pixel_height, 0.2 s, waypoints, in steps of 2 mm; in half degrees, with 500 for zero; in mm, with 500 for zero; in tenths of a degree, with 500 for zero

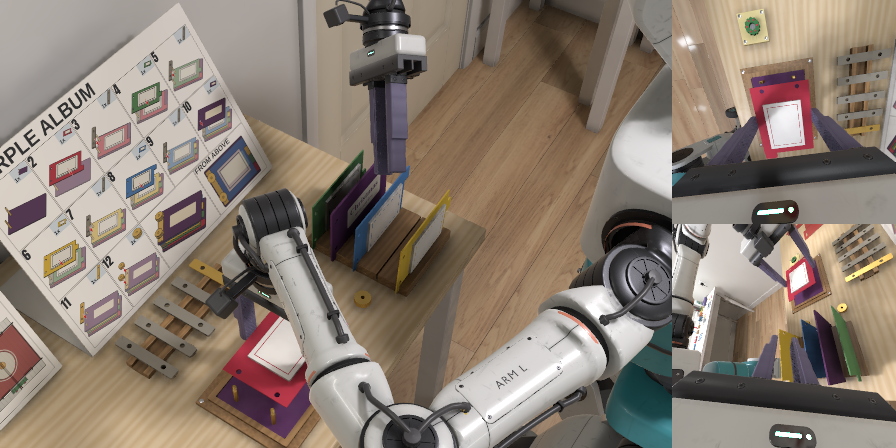R 75 924 860, 3 61 -79, -47 71 53, 24. L -67 1026 632, 0 100 0, -84 0 55, 99. Base. Camera 1915, 0 77 63, 100 0 0

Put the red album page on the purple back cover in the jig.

R389164495501499501500 L281347445500500500491 B500500500
